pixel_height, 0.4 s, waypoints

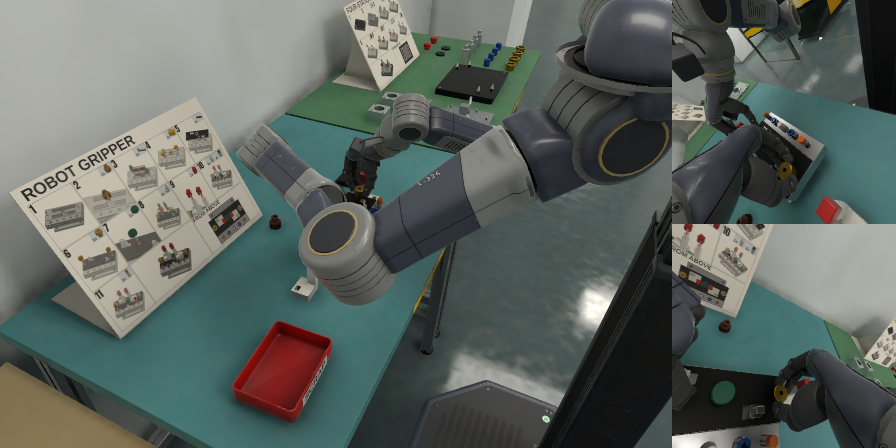R 57 602 898, 0 100 0, -59 0 80, 16, tips 13 31 124, 24 63 125, 6 61 124, -10 42 56, -22 42 51. L -16 602 752, 0 100 -1, -76 0 -65, 16, tips 17 -32 124, 24 -62 125, 6 -64 125, -10 -42 56, -22 -42 51. Base. Camera 701, 0 62 79, 100 -1 0

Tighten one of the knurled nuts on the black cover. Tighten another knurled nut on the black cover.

R358187100500489500504t500498500i501503500m500502500r500499500l501500500 L324228100500489501505t500502500i500498500m500497500r500501501l500501501 B500500500
